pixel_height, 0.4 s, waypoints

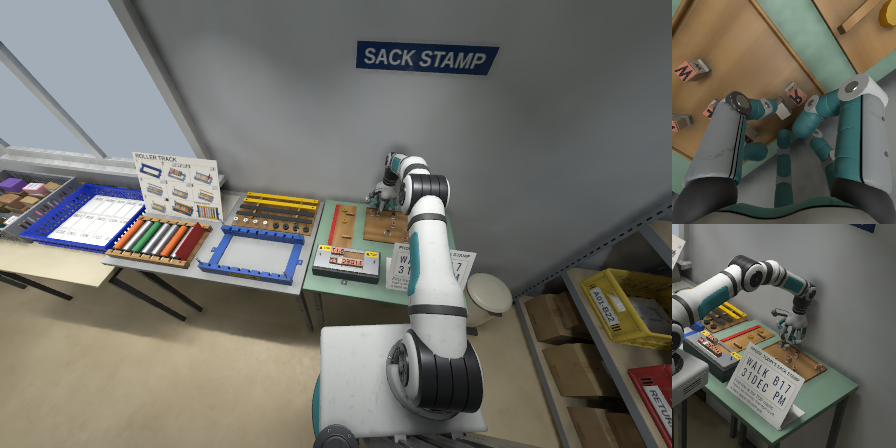R 215 799 739, -11 99 -8, 27 10 96, 29, tips 0 -27 146, 26 -9 109, 12 16 147, -12 17 147, -26 -8 108. Base. Camera 851, 0 78 62, 100 0 0

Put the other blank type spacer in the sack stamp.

R378209031503500490501i500500501m499501500r500500501l500500500 B500500500
